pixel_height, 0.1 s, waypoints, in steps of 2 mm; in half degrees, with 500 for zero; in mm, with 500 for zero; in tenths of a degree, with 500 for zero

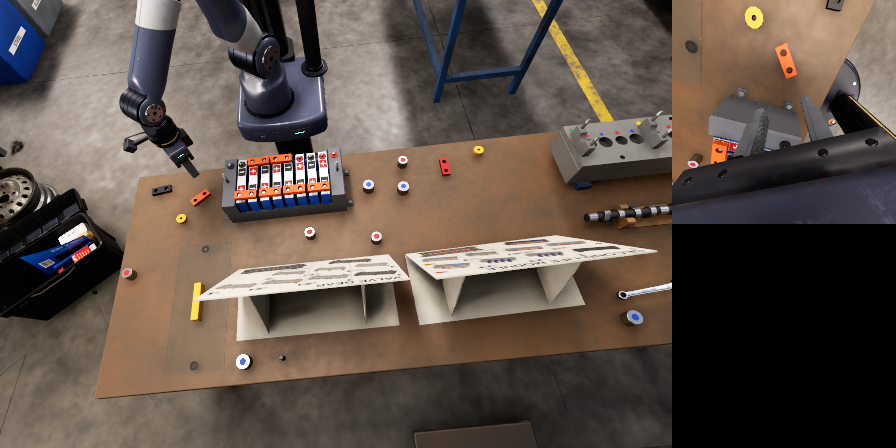R -454 749 557, 0 100 0, -63 0 77, 42. Base. Camera 1756, -6 90 44, 100 7 0

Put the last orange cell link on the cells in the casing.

R186172493500502501500 B500500500
